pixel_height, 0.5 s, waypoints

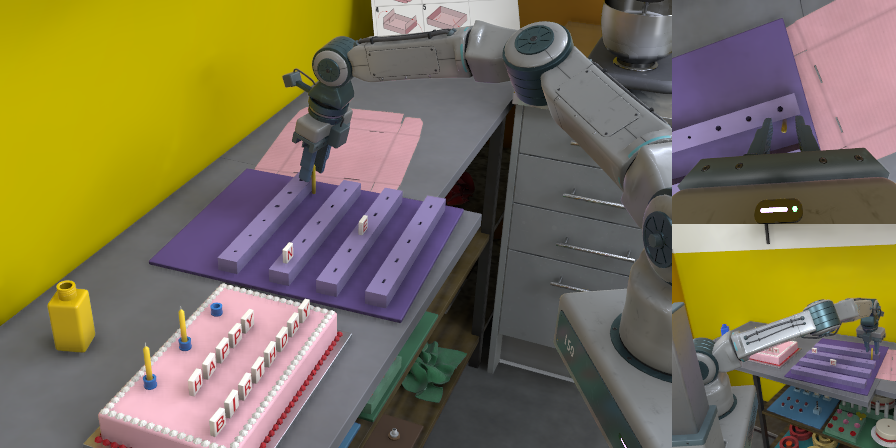R -42 747 1474, -21 97 15, 56 0 83, 32. Base. Camera 804, 0 50 86, 100 0 0

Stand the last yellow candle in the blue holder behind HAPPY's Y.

R311173049 B500500500
